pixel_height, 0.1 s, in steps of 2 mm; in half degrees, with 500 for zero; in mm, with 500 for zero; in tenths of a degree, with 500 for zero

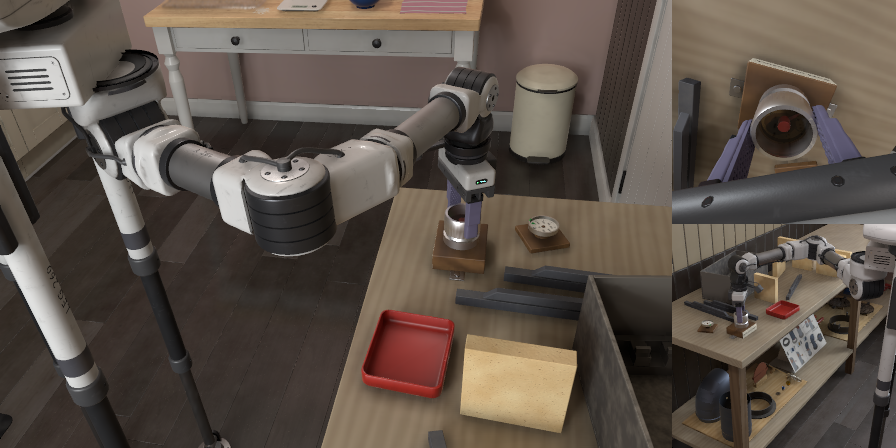R 164 616 828, 0 100 0, -25 0 97, 58. Base. Camera 1489, -4 59 80, 100 7 0

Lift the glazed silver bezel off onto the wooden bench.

R461218436501492499490 B500500500
